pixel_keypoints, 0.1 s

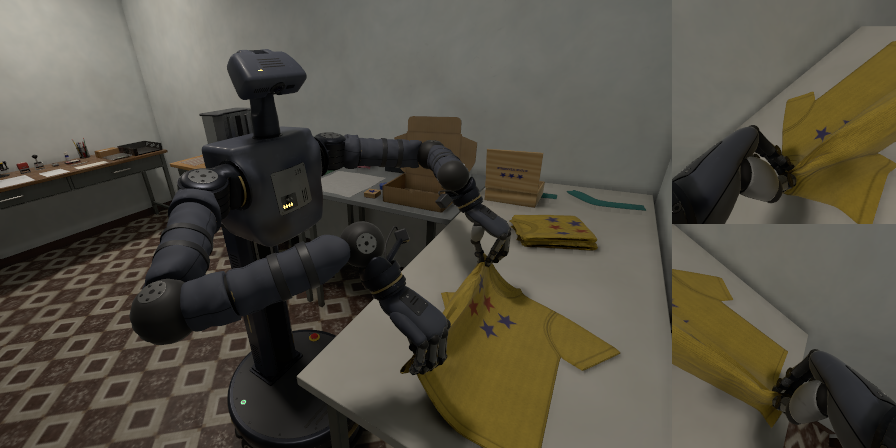R 148 224 573, 8 90 42, 79 20 -58, 0, tips 16 38 124, 23 51 126, 4 50 126, -12 47 121, -28 49 109. L 367 88 826, 7 90 42, -79 -21 58, 1, tips 15 -34 125, 21 -50 126, 5 -51 125, -12 -48 122, -27 -49 110. Base. Camera 561, -8 -90 -42

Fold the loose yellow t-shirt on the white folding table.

R589608497t503531484i496481491m501491495r500500500l500500500 L655483499646550496652552502t504465484i498519491m500509496r500500500l500500500
